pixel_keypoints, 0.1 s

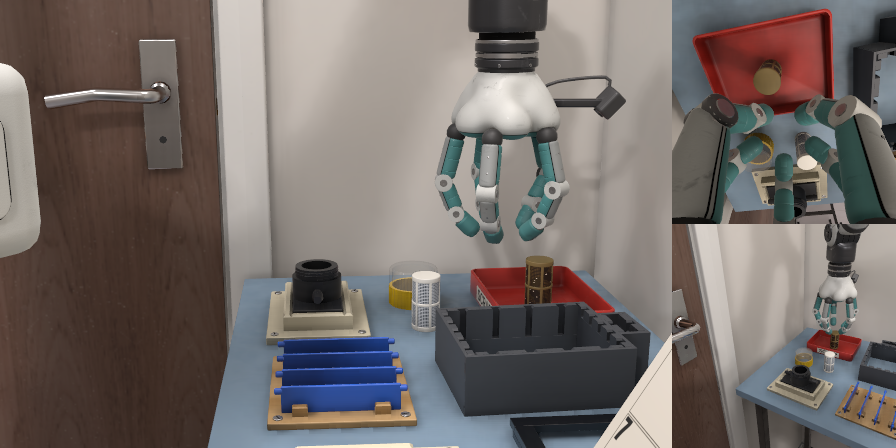R 165 -2 848, 2 97 24, -87 14 -47, 42, tips 0 -29 147, 28 -9 146, 17 23 147, -17 23 147, -27 -9 147. Camera 307, -1 -97 -24

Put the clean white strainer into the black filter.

R624318486648494488595507485t500499500i500500500m500500500r500500500l499500500
